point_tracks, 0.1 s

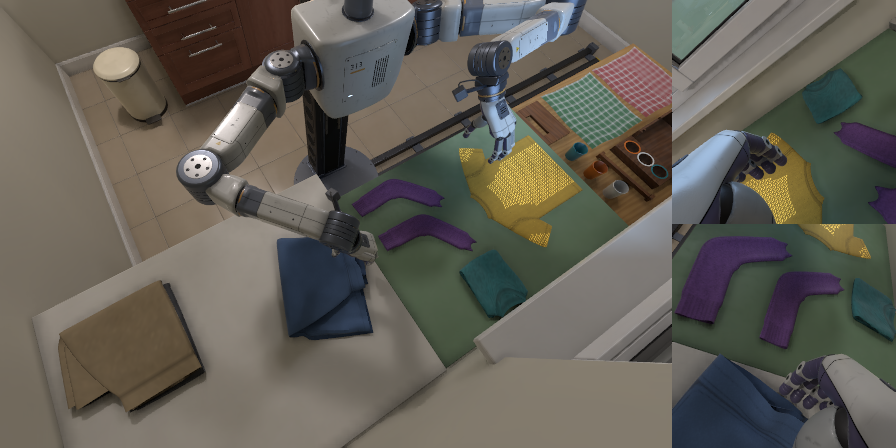R 36 76 855, -32 42 85, 92 -8 39, 67, tips 15 6 125, 21 88 125, 4 88 126, -13 89 122, -27 89 109. L 391 -212 852, -3 37 93, -60 -74 28, 83, tips 15 2 125, 21 -96 125, 4 -96 125, -13 -96 122, -28 -97 106. Base. Camera 914, 3 -37 -93
0: (366.4, 233.7, 0.753)
1: (333.7, 252.7, 0.838)
2: (362.5, 249.1, 0.872)
3: (0.015, 0.006, 0.125)
4: (0.021, 0.088, 0.125)
5: (0.004, 0.088, 0.126)
6: (-0.013, 0.089, 0.122)
7: (-0.027, 0.089, 0.109)
10: (501.9, 114.5, 0.741)
11: (465.4, 132.6, 0.867)
12: (493.1, 158.1, 0.838)
13: (0.015, 0.002, 0.125)
14: (0.021, -0.096, 0.125)
15: (0.004, -0.096, 0.125)
16: (-0.013, -0.096, 0.122)
17: (-0.028, -0.097, 0.106)
base: (0.000, 0.000, 0.000)

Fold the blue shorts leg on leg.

0: (353.6, 233.8, 0.730)
1: (327.5, 253.2, 0.828)
2: (361.0, 247.1, 0.849)
3: (0.015, 0.002, 0.125)
4: (0.021, 0.092, 0.125)
5: (0.004, 0.092, 0.126)
6: (-0.012, 0.092, 0.122)
7: (-0.028, 0.094, 0.108)
10: (501.9, 114.6, 0.741)
11: (465.4, 132.7, 0.867)
12: (493.1, 158.2, 0.838)
14: (0.021, -0.095, 0.125)
16: (-0.012, -0.097, 0.122)
